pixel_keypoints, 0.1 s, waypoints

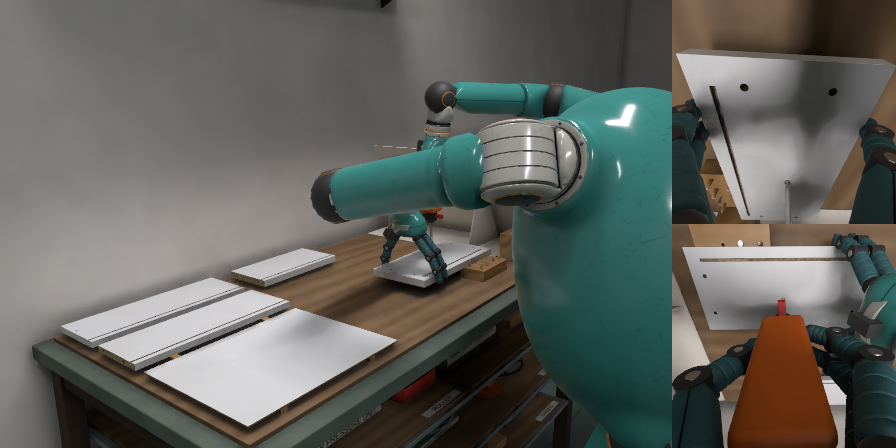R 222 -59 1431, -5 95 30, -63 21 -75, 35, tips 0 -27 145, 12 25 146, -12 26 146. L 174 103 1391, 15 92 36, -75 -13 65, 126, tips 0 77 144, 12 -78 144, -12 -77 145. Base. Camera 480, -3 -97 -24

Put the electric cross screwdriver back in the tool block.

R598391502598464498589468505t500532487i500472489m500472490 L569493500550557498601574502t500486505i500510504m500511504 B500501500
